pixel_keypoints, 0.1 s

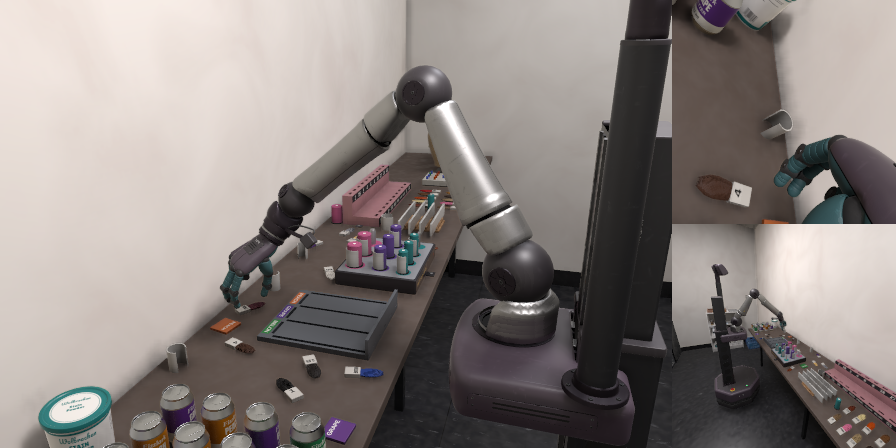R -188 157 1185, -9 86 50, -83 22 -52, 53, tips 15 13 124, 24 81 126, 6 81 126, -10 40 66, -21 39 59. Base. Camera 642, -3 -94 -33

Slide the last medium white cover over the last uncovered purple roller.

R380555465396619465366632468t500500500i500500500m500500500r500500500l500500500 B500500500
